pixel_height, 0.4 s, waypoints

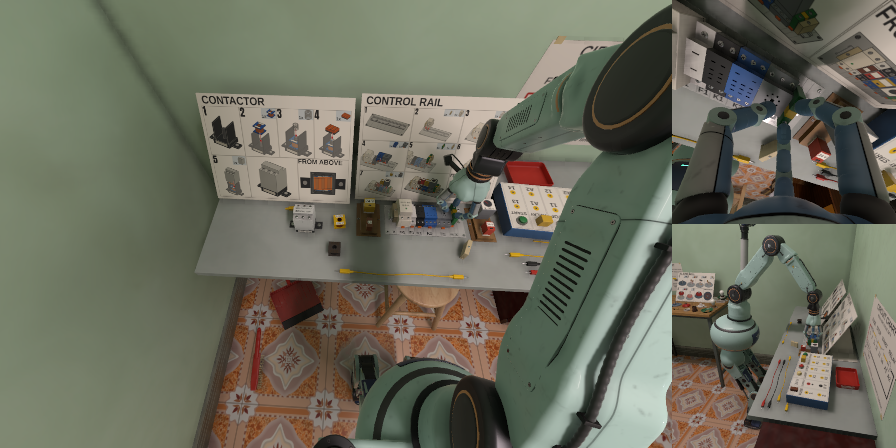R 336 613 410, 1 100 1, 100 -1 -4, 26, tips 0 -19 145, 20 11 145, -18 10 145. Base. Camera 672, 0 86 51, 100 0 0

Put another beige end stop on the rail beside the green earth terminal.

R459212078502513511512t500491502i505503501m493504502 B500500500
